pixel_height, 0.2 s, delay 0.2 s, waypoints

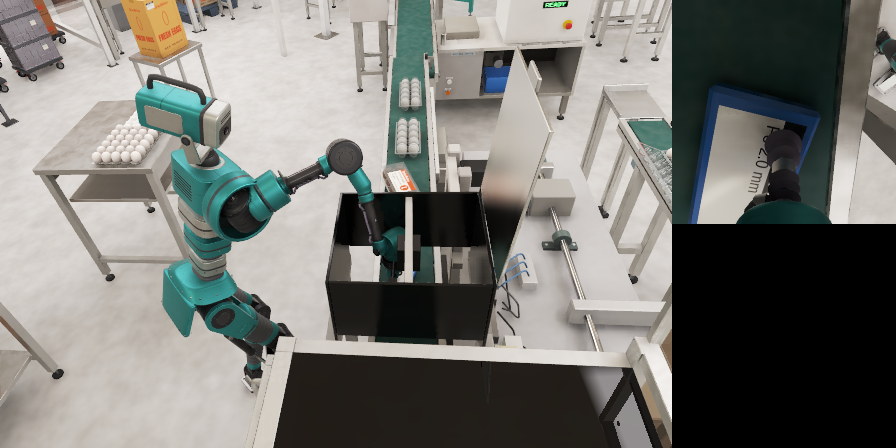R 58 1146 955, -9 99 -13, -99 -11 -10, 0. Camera 1159, -7 67 74, 100 10 0

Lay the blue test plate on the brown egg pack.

R388282039500500500500
